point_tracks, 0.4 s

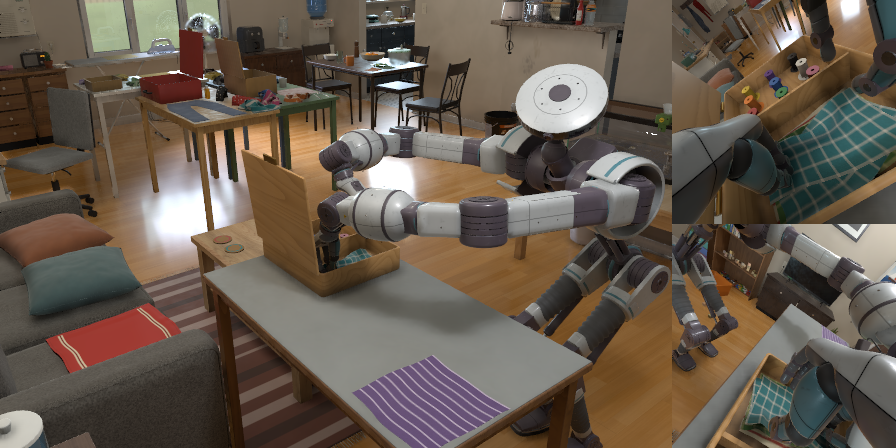R 90 14 1956, 3 92 40, 59 31 -75, 56, tips 22 20 153, 30 96 154, 5 96 154. L -18 154 1873, 14 97 22, 56 11 -82, 0, tips 21 -51 154, 30 -63 155, 6 -59 154. Base. Camera 915, -3 -92 -40
0: (362.1, 192.7, 1.908)
1: (355.4, 223.6, 1.984)
2: (369.8, 230.8, 1.927)
3: (0.022, 0.020, 0.153)
4: (0.030, 0.096, 0.154)
5: (0.005, 0.096, 0.154)
10: (323.8, 235.3, 1.846)
11: (331.0, 272.8, 1.865)
12: (327.4, 271.6, 1.881)
13: (0.021, -0.051, 0.154)
14: (0.030, -0.063, 0.155)
15: (0.006, -0.059, 0.154)
base: (0.000, 0.000, 0.000)

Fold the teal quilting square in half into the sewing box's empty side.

0: (362.1, 192.7, 1.908)
1: (355.4, 223.6, 1.984)
2: (369.8, 230.9, 1.927)
10: (323.8, 232.5, 1.842)
11: (330.9, 270.1, 1.861)
12: (327.3, 269.0, 1.878)
13: (0.023, -0.072, 0.146)
14: (0.029, -0.049, 0.149)
15: (0.007, -0.054, 0.152)
